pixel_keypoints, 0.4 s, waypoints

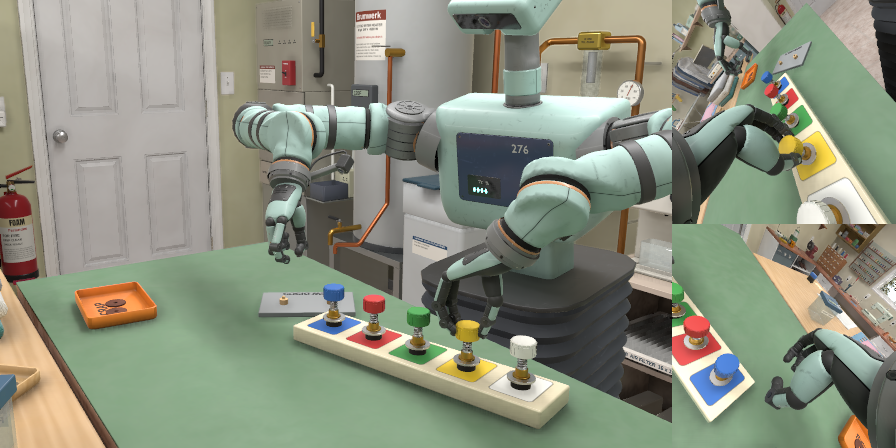R -63 54 983, 16 97 16, -43 21 -88, 15, tips 14 20 91, 14 59 92, 5 37 62. L 166 129 838, 1 97 23, 85 11 -52, 20, tips 13 -23 104, 21 -56 105, 6 -56 105. Base. Camera 1263, 0 -97 -23

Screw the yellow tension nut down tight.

R442434500462549502449560498t500499500i500500500m500500500 L635514499634659499626647503t501488497i499506499m500506498 B500500500
